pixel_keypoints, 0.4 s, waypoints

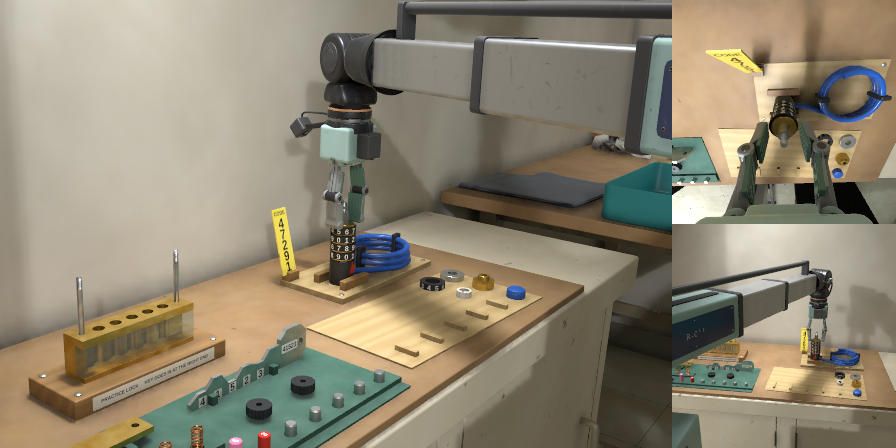R 14 -13 1165, -4 96 27, 61 -19 77, 40. Base. Camera 412, 4 -96 -27

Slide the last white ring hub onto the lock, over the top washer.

R559380486538505492570498480
